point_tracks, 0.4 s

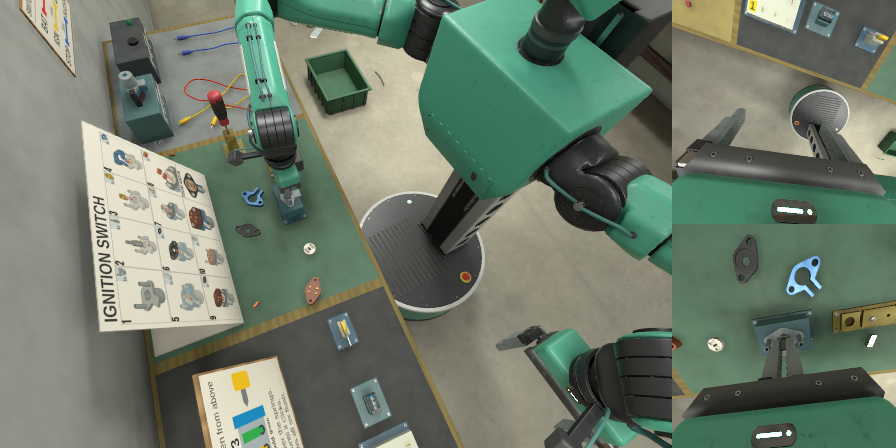R -121 -85 807, -4 44 90, -38 -84 40, 7. L 281 226 467, -3 44 90, -49 -79 37, 110. Base. Camera 765, 3 -44 -90
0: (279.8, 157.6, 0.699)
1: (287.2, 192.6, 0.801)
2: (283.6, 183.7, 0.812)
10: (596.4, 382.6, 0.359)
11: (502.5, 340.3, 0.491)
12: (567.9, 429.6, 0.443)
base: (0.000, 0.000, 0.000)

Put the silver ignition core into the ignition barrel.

0: (280.5, 160.3, 0.708)
1: (287.6, 194.2, 0.810)
2: (284.4, 186.1, 0.820)
10: (596.3, 382.4, 0.359)
11: (502.4, 340.3, 0.491)
12: (567.9, 429.6, 0.443)
